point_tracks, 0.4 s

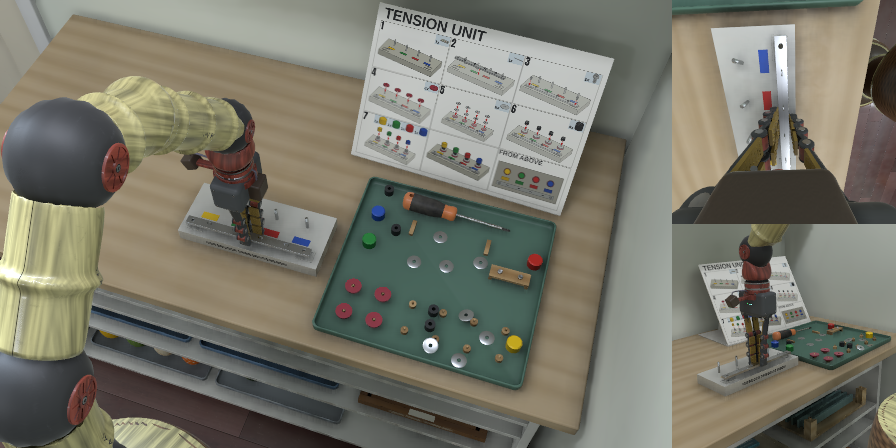R -157 13 1322, 2 56 82, -32 78 -53, 16. Camera 1153, -3 -56 -83
0: (238.2, 189.5, 1.223)
1: (250.8, 222.2, 1.331)
2: (243.1, 238.0, 1.312)

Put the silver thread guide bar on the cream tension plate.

0: (239.3, 191.6, 1.230)
1: (251.0, 225.3, 1.336)
2: (244.7, 238.3, 1.321)
